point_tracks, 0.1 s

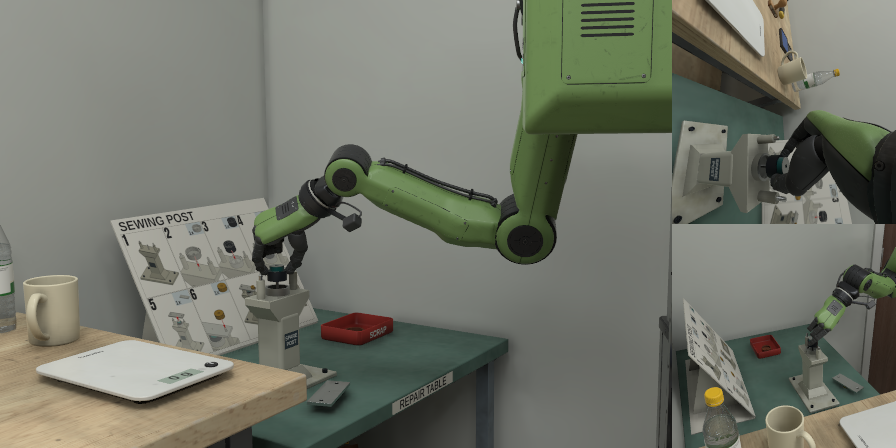R -100 74 1463, -10 74 67, -99 2 -17, 17, tips 15 23 124, 15 65 126, 7 45 63, -10 43 55. Base. Camera 1265, -2 -99 -14
0: (278.6, 214.0, 1.383)
1: (285.6, 267.4, 1.466)
2: (263.7, 268.1, 1.460)
3: (0.015, 0.023, 0.124)
4: (0.015, 0.065, 0.126)
5: (0.007, 0.045, 0.063)
6: (-0.010, 0.043, 0.055)
base: (0.000, 0.000, 0.000)

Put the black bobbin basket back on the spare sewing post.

0: (278.6, 215.5, 1.382)
1: (281.1, 268.9, 1.464)
2: (268.4, 269.3, 1.460)
3: (0.016, 0.035, 0.122)
4: (0.017, 0.054, 0.123)
